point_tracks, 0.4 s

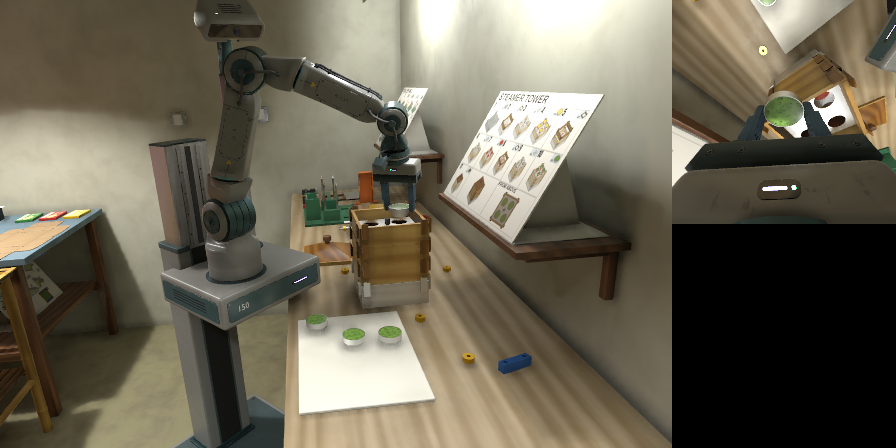R 162 -46 1183, 13 89 44, -90 -8 43, 54. Base. Camera 615, -6 -95 -29
0: (395.0, 160.1, 1.130)
1: (412.7, 205.8, 1.167)
2: (384.8, 203.9, 1.199)
base: (0.000, 0.000, 0.000)

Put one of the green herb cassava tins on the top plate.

0: (402.1, 147.8, 1.219)
1: (417.0, 190.8, 1.254)
2: (395.1, 189.2, 1.287)
